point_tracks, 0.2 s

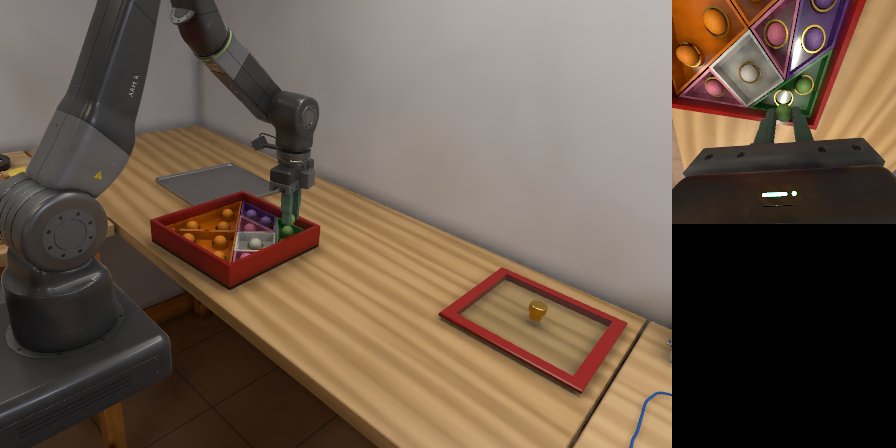R -99 -17 1047, -9 89 44, 40 -37 84, 23. Base. Camera 538, 9 -89 -44
0: (292.2, 162.5, 0.994)
1: (284.6, 218.7, 1.029)
2: (294.1, 211.5, 1.065)
base: (0.000, 0.000, 0.000)

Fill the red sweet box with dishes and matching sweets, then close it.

0: (291.7, 162.4, 0.996)
1: (284.3, 218.4, 1.031)
2: (293.6, 211.5, 1.066)
